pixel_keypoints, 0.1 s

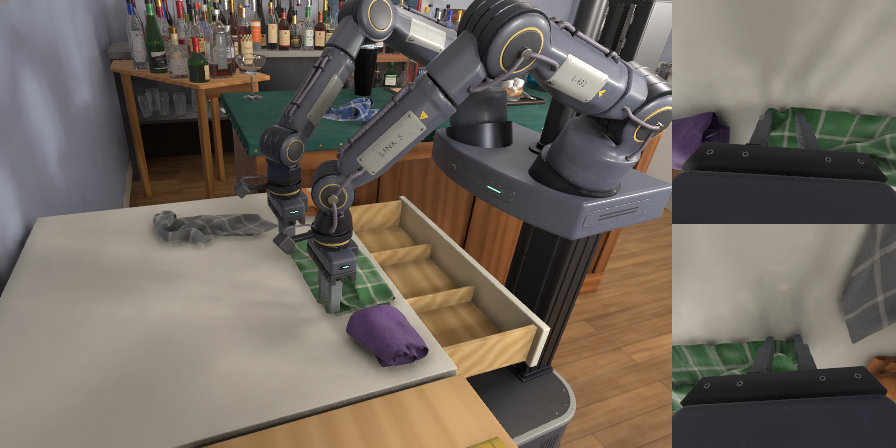R -106 43 949, -1 86 50, -41 -46 79, 28. L -13 136 792, -4 87 49, -40 -46 79, 32. Base. Camera 1301, 4 -87 -49

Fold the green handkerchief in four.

R449457498454537502449524495 L493526505487598502497621508 B500500500
